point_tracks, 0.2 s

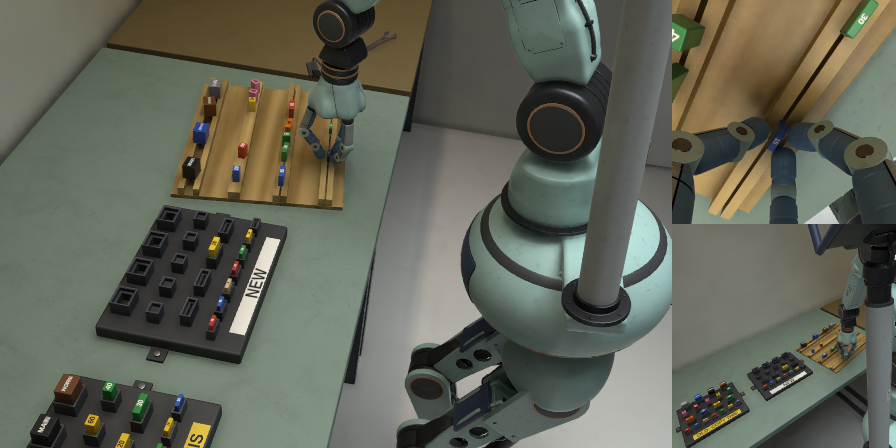R -6 -125 1409, -7 76 65, 100 7 3, 13, tips 0 -20 147, 10 6 147, -10 6 147. Base. Camera 864, 7 -76 -65
0: (336.9, 90.9, 1.331)
1: (322.2, 150.1, 1.409)
2: (341.4, 151.4, 1.410)
3: (0.000, -0.020, 0.147)
4: (0.010, 0.006, 0.147)
5: (-0.010, 0.006, 0.147)
base: (0.000, 0.000, 0.000)

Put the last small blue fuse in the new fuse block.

0: (337.0, 91.0, 1.331)
1: (324.9, 150.2, 1.409)
2: (338.7, 151.2, 1.409)
3: (0.000, -0.014, 0.147)
4: (0.005, 0.003, 0.147)
5: (-0.005, 0.004, 0.147)
